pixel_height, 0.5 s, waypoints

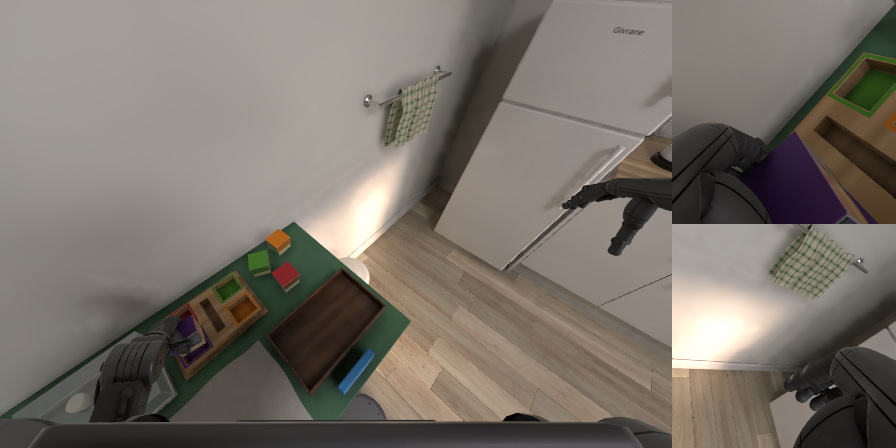R 426 282 246, 0 100 0, 0 0 100, 81, tips 13 -10 103, 18 89 104, 3 90 105, -11 90 102, -24 88 86. L -390 622 159, 0 100 0, 59 0 -80, 58, tips 13 -4 104, 18 -75 106, 3 -75 105, -11 -76 102, -23 -72 92. Base. Head 0 49. Camera 721, 0 75 66, 100 0 0

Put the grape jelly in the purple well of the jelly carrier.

R590224438 L182342078500483500485t500487500i500508500m500503500r501503500l500500500 B500500500
